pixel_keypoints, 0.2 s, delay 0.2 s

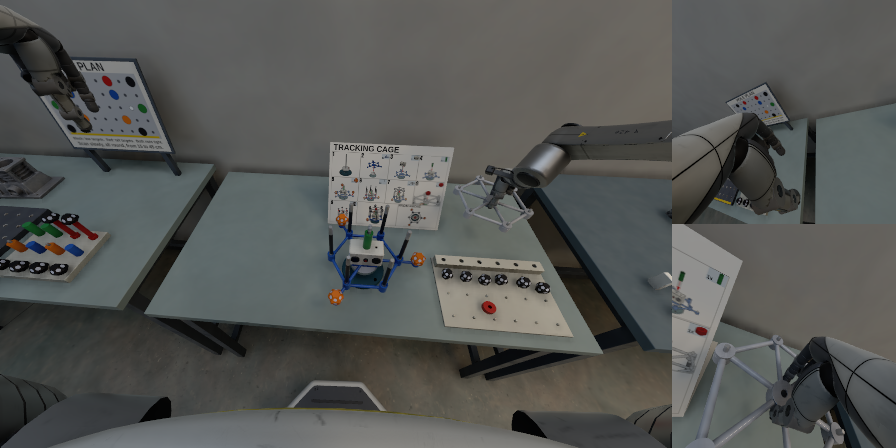R 503 -80 759, 0 63 78, 48 -68 55, 20, tips 14 25 134, 16 74 135, 7 48 68, -11 46 60. L -403 -181 381, 0 64 77, 47 68 -57, 35, tips 13 -16 134, 16 -87 136, 7 -47 80, -11 -43 71. Base. Camera 1488, 0 -64 -77

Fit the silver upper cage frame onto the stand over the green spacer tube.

R655411422634464437636457425t501529491i505471490m500500500r500501500 L172186499249344495254321503t500500500i500500500m500500500r500500500 B500500500
